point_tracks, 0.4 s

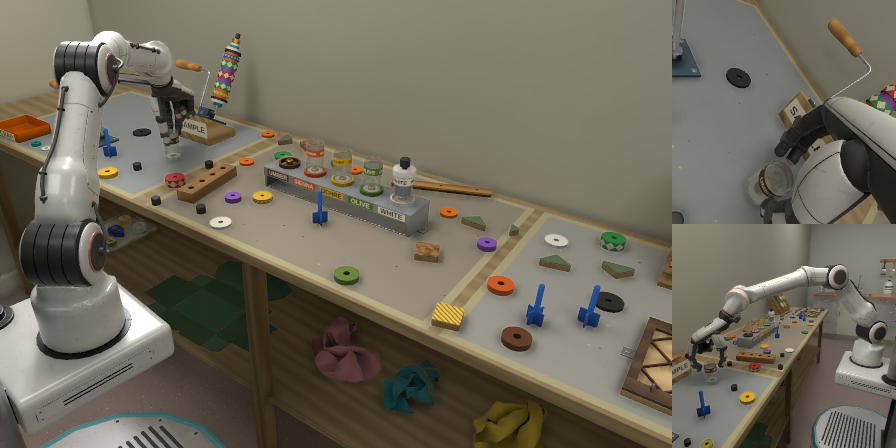R -502 -273 1735, -1 87 50, 1 -50 87, 60, tips 21 26 177, 33 107 178, 9 107 178, -14 57 94, -30 55 84. Base. Camera 1518, 1 -86 -50
0: (163.8, 94.4, 1.675)
1: (165.9, 138.0, 1.700)
2: (172.6, 128.3, 1.770)
3: (0.021, 0.026, 0.177)
4: (0.033, 0.107, 0.178)
5: (0.009, 0.107, 0.178)
6: (-0.014, 0.057, 0.094)
7: (-0.030, 0.055, 0.084)
base: (0.000, 0.000, 0.000)

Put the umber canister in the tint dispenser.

0: (163.8, 94.4, 1.675)
1: (166.4, 137.2, 1.706)
2: (172.2, 129.1, 1.764)
3: (0.021, 0.032, 0.177)
4: (0.033, 0.100, 0.178)
5: (0.009, 0.101, 0.178)
6: (-0.014, 0.057, 0.093)
